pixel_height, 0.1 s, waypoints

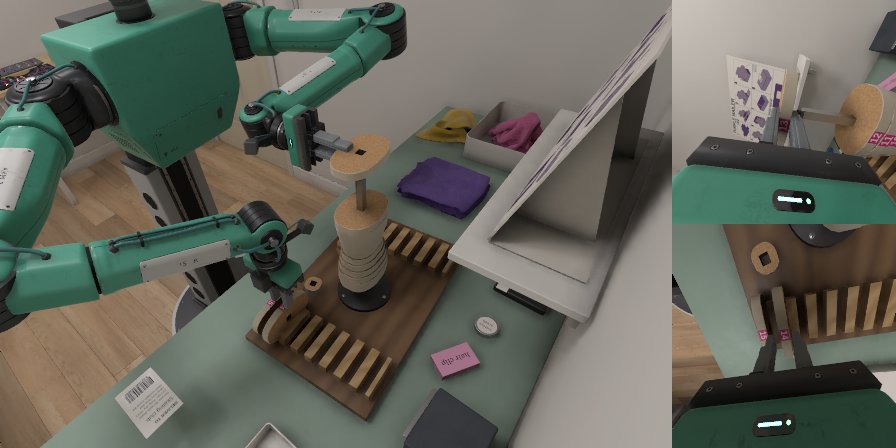R -161 655 476, 0 100 0, 82 0 -57, 24. L -11 376 581, 81 0 -59, 0 100 1, 15. Base. Camera 776, -5 69 73, 100 7 0

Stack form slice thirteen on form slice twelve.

R282300111499500498500 L344157389500499501493 B500500500
